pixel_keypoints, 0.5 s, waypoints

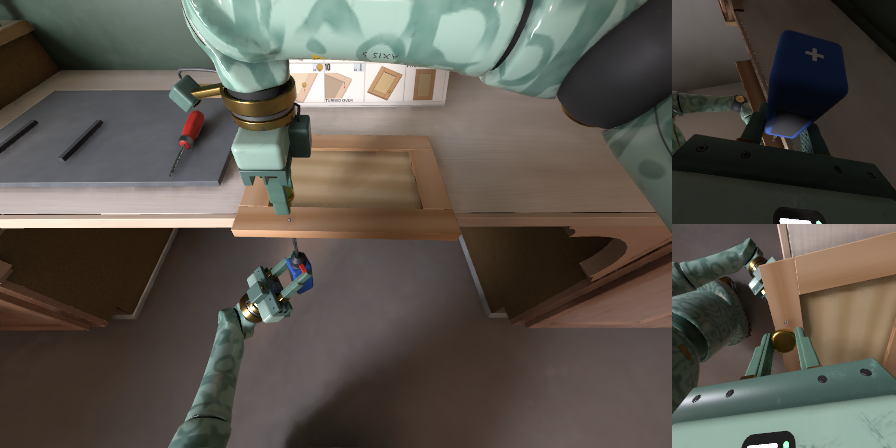R -74 -40 356, -1 60 80, 0 -80 60, 31. L -76 88 528, 72 -66 -19, -50 -69 52, 42. Base. Head 0 53. Camera 1101, 0 -60 -80

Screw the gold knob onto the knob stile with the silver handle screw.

R429337499446464526448449474 L426616519459552515469579526 B500500500
